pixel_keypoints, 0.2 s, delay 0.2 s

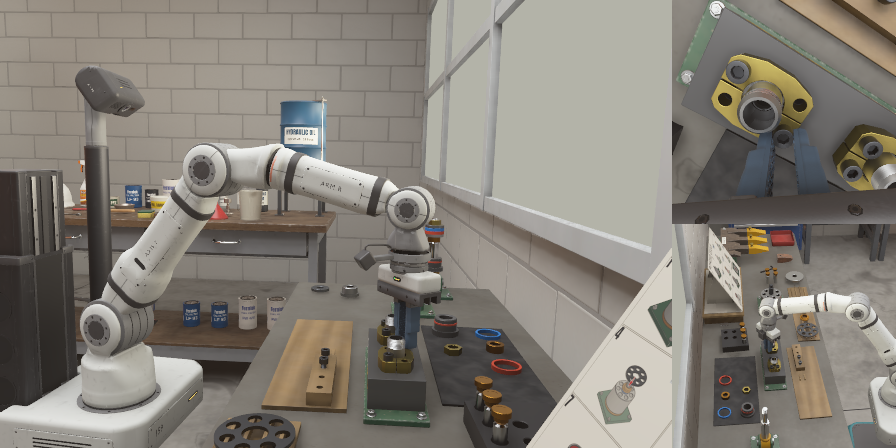R 119 195 880, -2 99 13, -53 -12 84, 15. Base. Camera 397, 2 -99 -13

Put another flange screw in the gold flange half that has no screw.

R572568498576678488563664508 B500500500
